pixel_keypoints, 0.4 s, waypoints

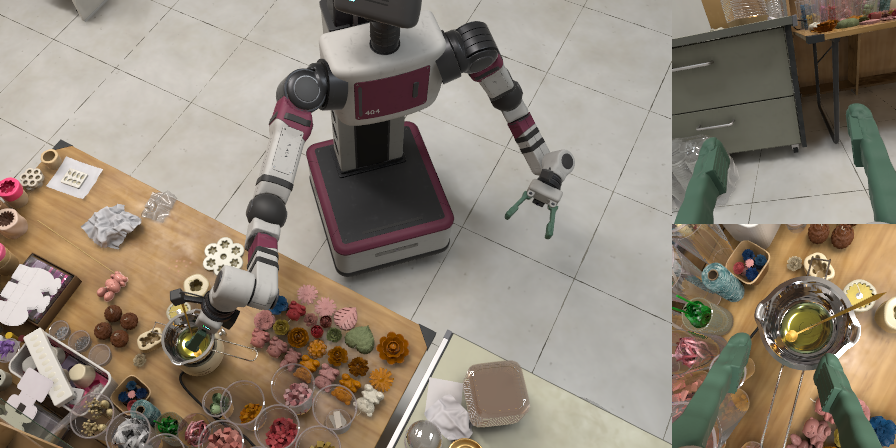R -287 227 1389, -44 53 73, 28 -69 67, 56. L 512 0 1743, -49 81 -33, -87 -45 19, 100. Camera 2018, -5 -47 -88

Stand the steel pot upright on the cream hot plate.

R384621499356679498371636498 L708446500
